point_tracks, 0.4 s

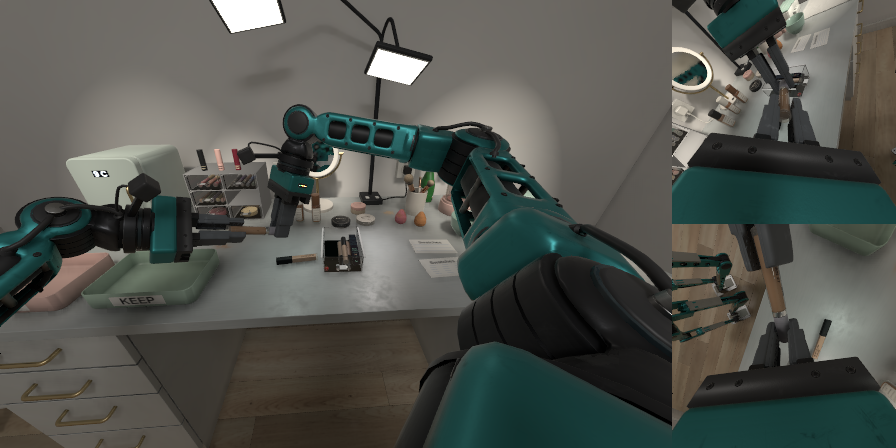R -119 10 471, -28 92 28, -58 -40 71, 17. L -185 12 417, 76 3 65, 27 89 -37, 17. Camera 404, 0 -88 -48
0: (291.5, 171.9, 0.437)
1: (282.1, 231.6, 0.458)
2: (275.0, 224.4, 0.484)
10: (152.1, 228.2, 0.339)
11: (236.5, 238.6, 0.410)
12: (234.3, 220.5, 0.424)

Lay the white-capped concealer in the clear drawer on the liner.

0: (291.3, 171.9, 0.439)
1: (281.7, 231.0, 0.460)
2: (275.7, 225.1, 0.482)
10: (152.1, 228.3, 0.339)
11: (236.9, 242.2, 0.407)
12: (233.9, 217.1, 0.426)
